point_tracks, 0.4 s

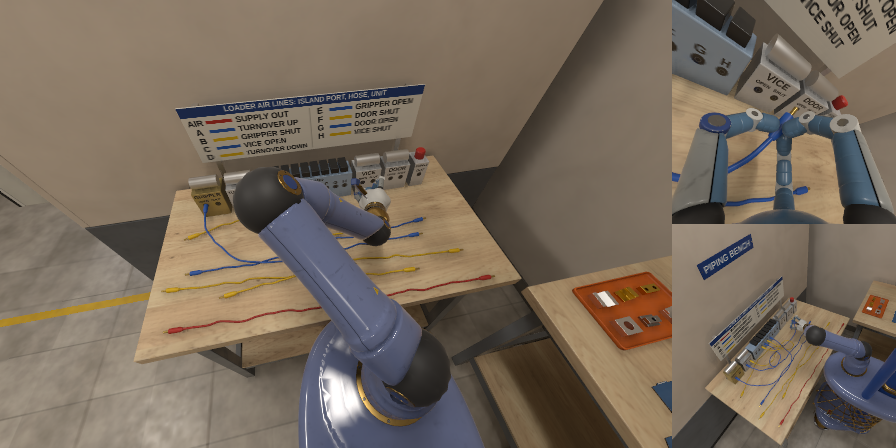R 125 -118 828, 12 -54 83, 97 -10 -20, 7, tips 0 -14 132, 6 3 128, -12 7 133. Base. Head -12 52. Camera 710, 0 -62 -79
0: (373.8, 204.4, 0.728)
1: (369.2, 187.4, 0.830)
2: (377.6, 186.3, 0.825)
3: (0.000, -0.014, 0.132)
4: (0.006, 0.003, 0.128)
5: (-0.012, 0.007, 0.133)
base: (0.000, 0.000, 0.000)
head: (-0.209, 0.907)

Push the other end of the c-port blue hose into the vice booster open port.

0: (383.5, 197.4, 0.782)
1: (364.3, 188.6, 0.884)
2: (369.5, 186.6, 0.888)
3: (-0.001, 0.001, 0.119)
4: (0.007, 0.002, 0.132)
5: (0.004, -0.009, 0.113)
